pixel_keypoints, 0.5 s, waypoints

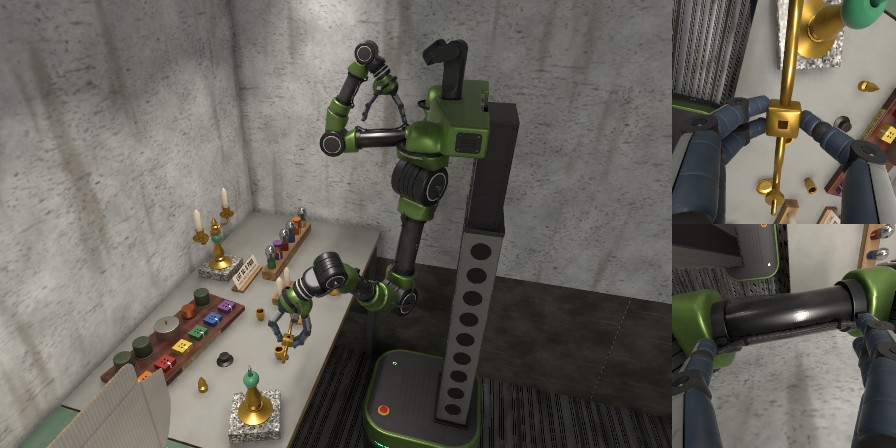R 175 -386 1629, 1 87 49, -96 -13 25, 126, tips 0 -75 146, 12 74 147, -12 74 147. L -129 309 1207, -21 92 34, -98 -20 -5, 24, tips 0 20 144, 12 -21 146, -12 -21 146. Base. Camera 1854, -1 -87 -49

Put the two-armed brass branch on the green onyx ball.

R548290499 L406623393405680412417679412t500478490i500520492m500521492 B500500500
